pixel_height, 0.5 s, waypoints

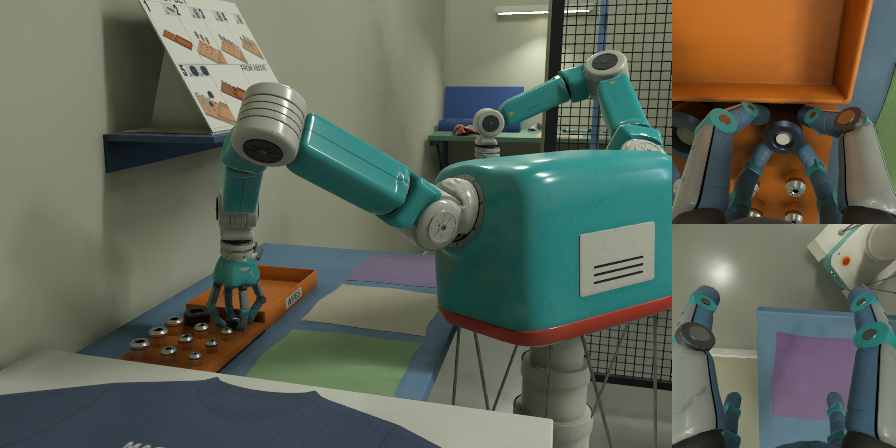R 370 345 1709, 0 100 0, -86 0 -52, 126, tips 0 -73 123, 72 0 123, 0 72 123, -72 0 123. L -190 456 1228, -6 100 4, 89 3 45, 36, tips 0 25 123, 25 0 124, 0 -25 123, -25 0 123. Base. Camera 488, 0 22 98, 100 1 0

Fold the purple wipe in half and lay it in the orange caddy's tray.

L235312045500500500501t500500500i500500500m500500500r499500500 B500500500
